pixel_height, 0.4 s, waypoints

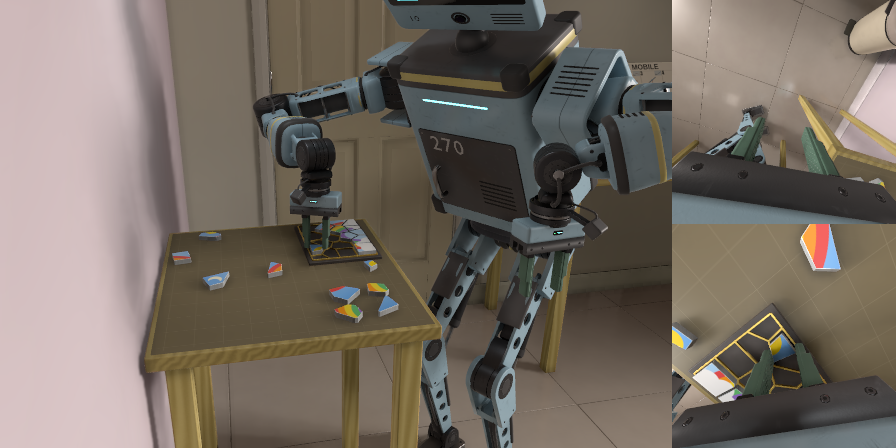R -49 512 1233, -1 100 -3, -98 0 20, 31. L 347 448 881, 0 100 0, -95 0 -30, 52. Base. Camera 542, 0 35 94, 100 1 0

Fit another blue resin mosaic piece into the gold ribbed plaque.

R315243026499499499495 L540285094 B500500500
